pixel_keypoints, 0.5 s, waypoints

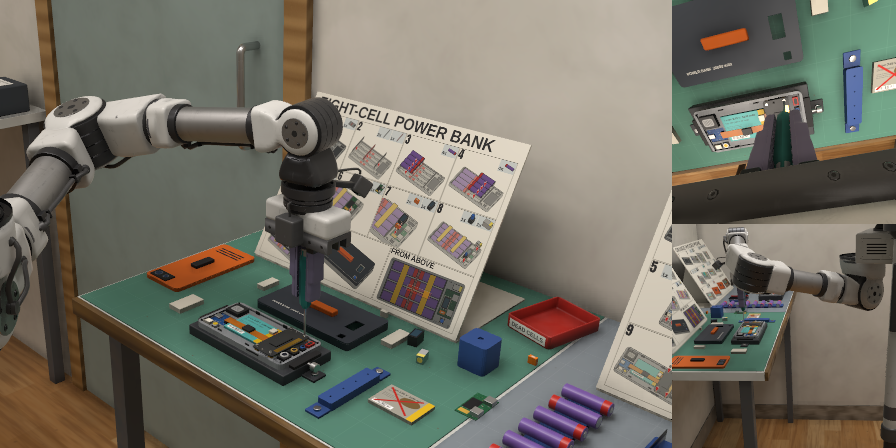R -40 87 1143, -3 93 38, 75 27 -60, 14. Base. Camera 1466, 3 -92 -38

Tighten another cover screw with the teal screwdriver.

R470457497462581491476585503 B500500500
